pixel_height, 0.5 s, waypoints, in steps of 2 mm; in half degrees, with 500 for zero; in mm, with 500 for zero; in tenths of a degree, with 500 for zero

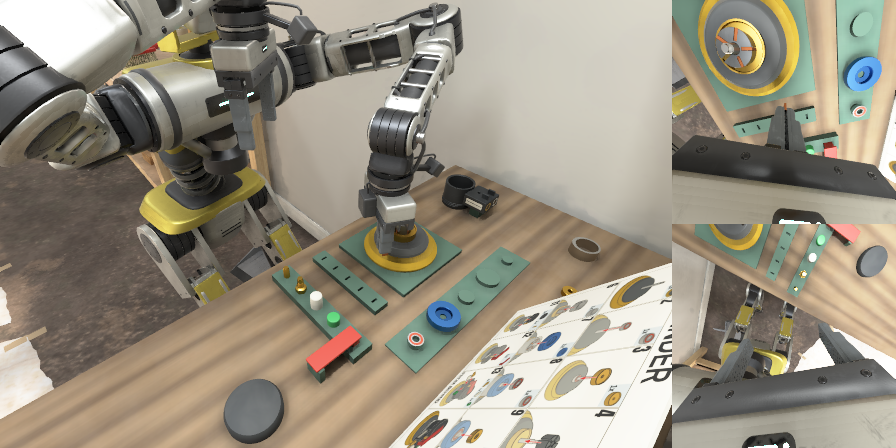R -118 218 505, 0 100 0, -16 0 -99, 92. L 79 421 465, 1 100 -1, 22 -1 -97, 2. Base. Camera 1289, -1 63 78, 100 1 0

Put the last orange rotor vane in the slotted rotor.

R258125536 L394199453501571500498 B500500500
